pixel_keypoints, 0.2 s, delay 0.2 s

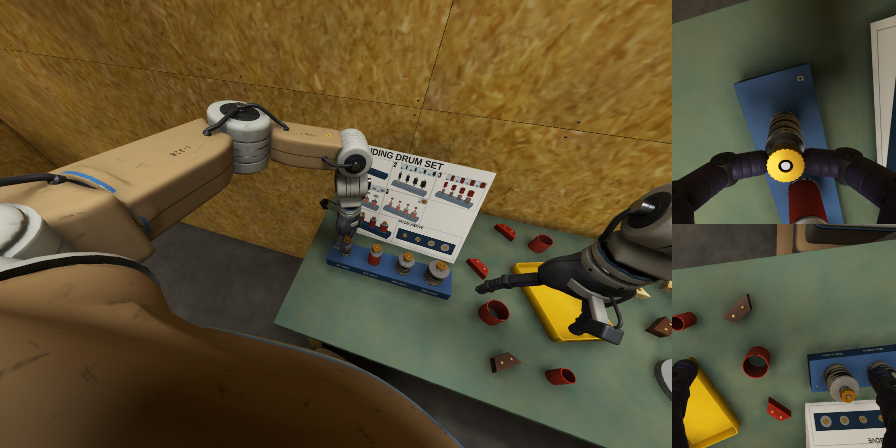R 338 147 395, 0 62 78, -88 -37 29, 126, tips 0 -74 146, 0 74 147. L 33 55 675, 0 62 79, 52 -67 53, 20, tips 0 20 130, 0 -17 130. Base. Head 28 51. Camera 664, 0 -62 -78

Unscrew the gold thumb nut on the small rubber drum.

R749579501 L511486501508521496512530505t500492496i500514493
